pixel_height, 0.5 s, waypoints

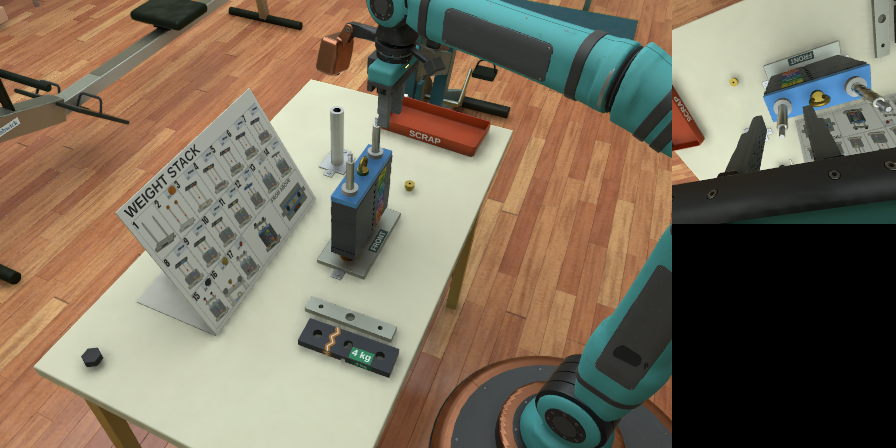R 98 609 900, 0 100 1, -50 1 -86, 41. Base. Camera 914, 0 71 71, 100 0 0

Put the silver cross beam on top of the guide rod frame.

R375190245502507499500 B500500500
